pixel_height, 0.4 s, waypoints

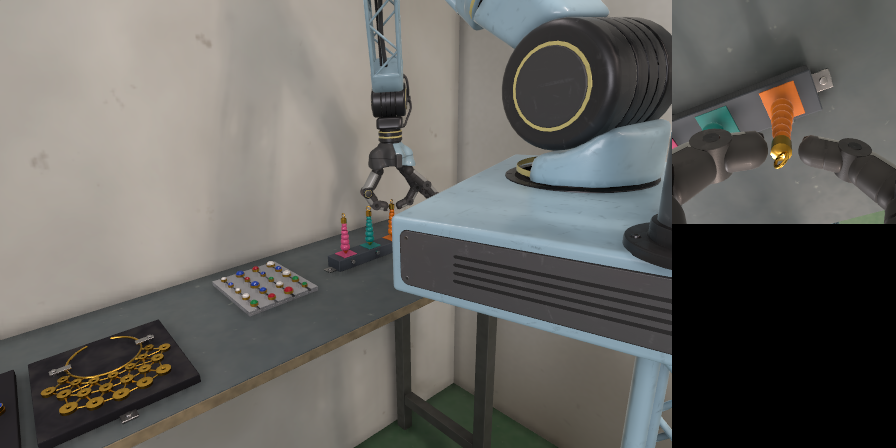R 127 343 1144, 0 100 0, 98 0 21, 21, tips 0 -24 158, 30 122 160, 0 20 160, -30 123 158. Base. Camera 457, -2 31 95, 100 7 0

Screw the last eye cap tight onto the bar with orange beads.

R391207115500397501499t500501500i500504497m500500500r500502499 B500500500
